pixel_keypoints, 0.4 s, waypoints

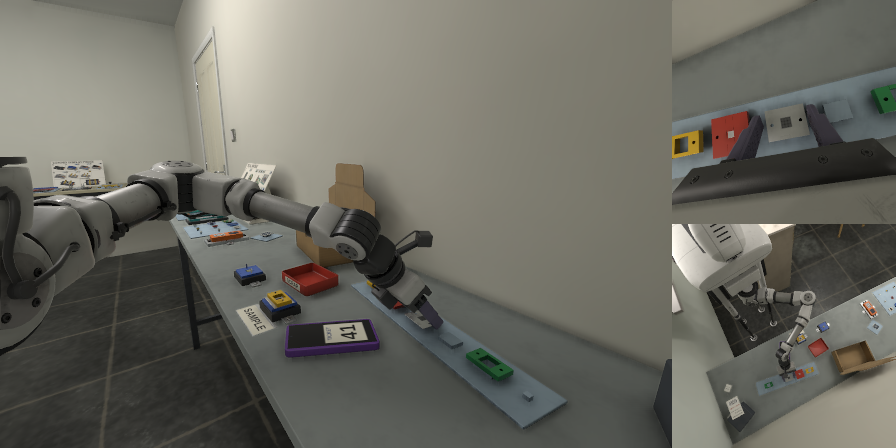R 166 168 575, 60 68 43, 40 21 -89, 62. Camera 328, -2 -97 -24

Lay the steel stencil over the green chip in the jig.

R552568499573612492598639504
